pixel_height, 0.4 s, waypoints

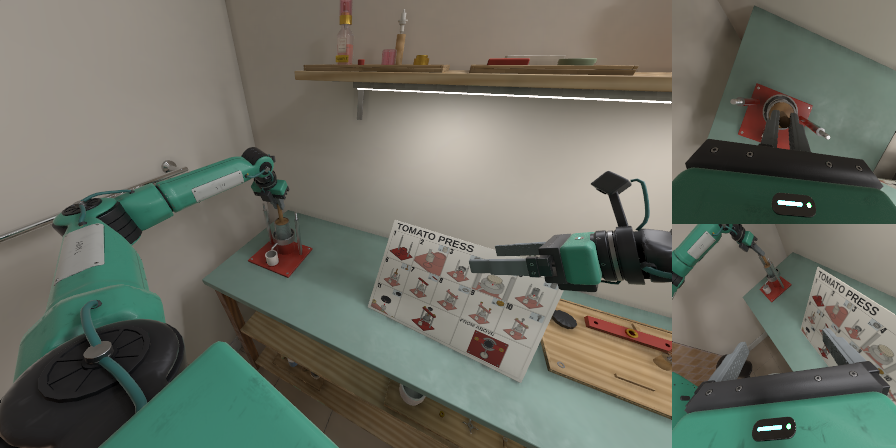R 269 272 279, -60 58 56, 78 25 57, 110. L -213 432 718, 9 93 36, 97 1 -24, 15. Base. Camera 657, 0 58 81, 100 0 0

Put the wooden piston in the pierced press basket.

R491256385 L279213187500500500494 B500500500
